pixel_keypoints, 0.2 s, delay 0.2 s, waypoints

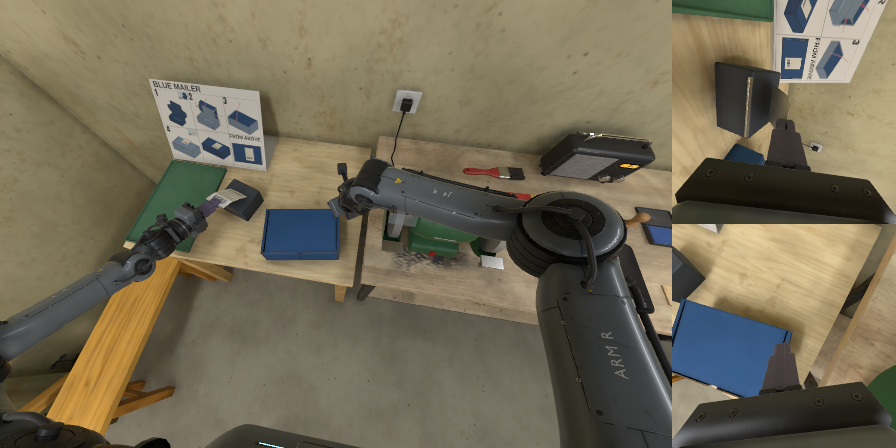R 12 -55 748, -19 4 98, 89 -42 19, 0. L -401 -70 790, 44 -61 66, 16 -67 -73, 0. Base. Camera 831, 0 -42 -91

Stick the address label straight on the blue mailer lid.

R512465500 L370511455396472467397474458 B500501500
